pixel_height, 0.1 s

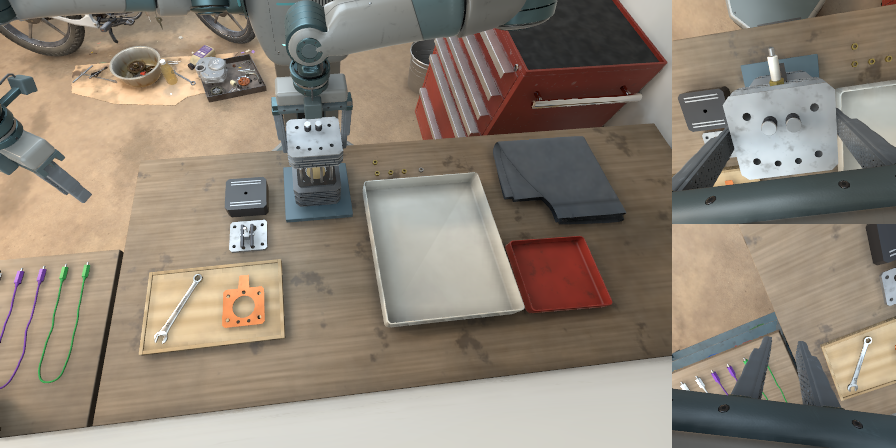R -514 586 355, 0 100 0, 91 0 -41, 33. L -36 597 493, 0 100 0, 99 0 11, 120. Base. Camera 813, 2 90 44, 100 -2 0

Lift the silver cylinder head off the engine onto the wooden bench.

R073190227500500500500 L314143226500500500483 B500500500
